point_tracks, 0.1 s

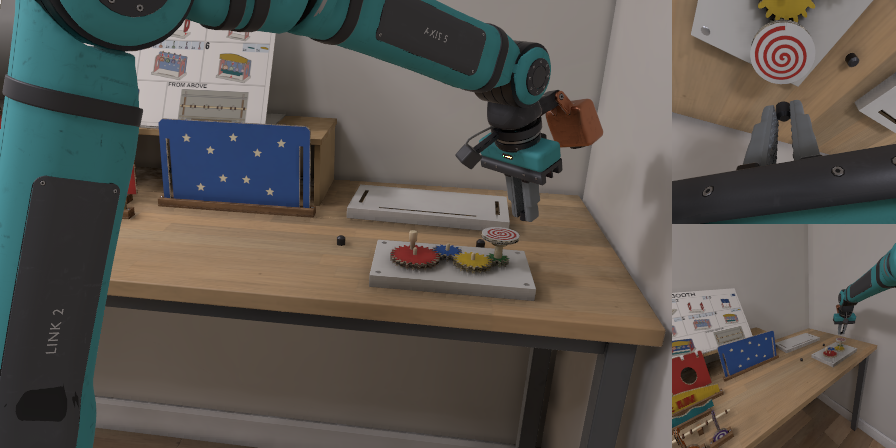R 289 -22 979, 24 81 53, -60 -30 74, 14. Camera 1210, 2 -93 -36
0: (516.7, 139.7, 0.915)
1: (533.3, 212.2, 0.966)
2: (515.1, 205.8, 0.991)

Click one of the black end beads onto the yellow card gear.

0: (487.6, 139.5, 0.910)
1: (504.5, 213.1, 0.958)
2: (495.8, 208.9, 0.975)
